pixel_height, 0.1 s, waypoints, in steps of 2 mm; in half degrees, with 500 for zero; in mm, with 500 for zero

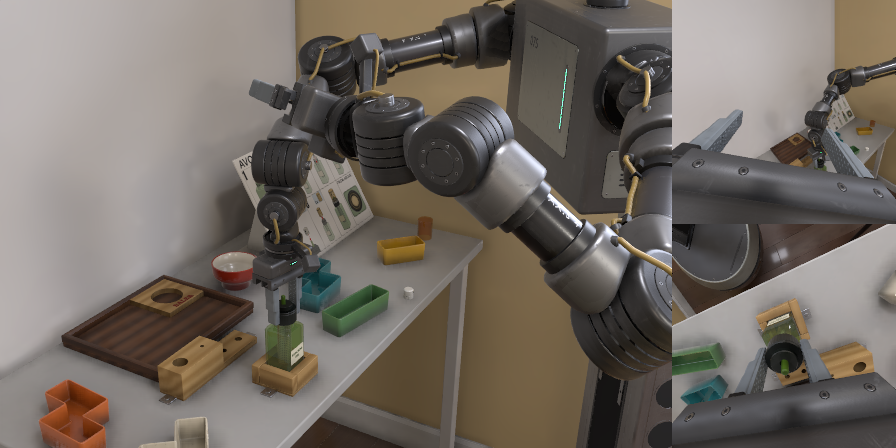R -90 752 1309, 0 100 0, -63 0 -77, 44. L -40 272 973, -47 7 88, 82 41 40, 110. Camera 1646, 0 40 91, 100 -1 0

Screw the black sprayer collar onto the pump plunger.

R283312446500578500494 L300103687
